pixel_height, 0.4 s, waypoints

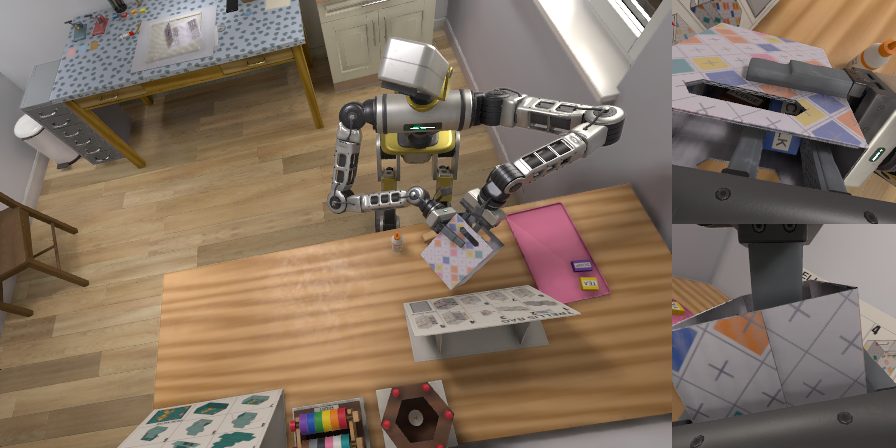R 226 1021 417, 60 -6 -80, -62 -67 -41, 80. L 219 1009 442, -41 87 -27, -56 0 83, 31. Base. Camera 1178, -14 89 44, 99 16 0

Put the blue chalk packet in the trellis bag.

R466239158500500500498 L462231165500500501498 B500500500
